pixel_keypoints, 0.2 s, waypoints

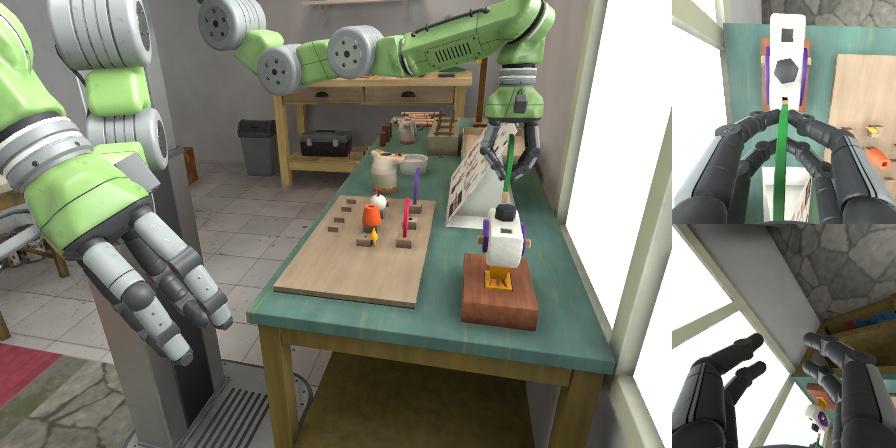R -117 82 353, 57 80 17, -50 18 85, 44, tips 19 -30 147, 18 30 146, -18 30 146, -18 -30 147. L 311 -94 813, 1 96 29, -96 -7 26, 1, tips 18 8 145, 18 -9 145, -18 -5 145, -18 4 146. Base. Camera 490, -4 -91 -41

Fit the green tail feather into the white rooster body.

R251470500362656494344652505t500500500i500500500m500500500r500500500 L675322502665423500674423502t500469479i500543465m500542464r500457462 B500500500
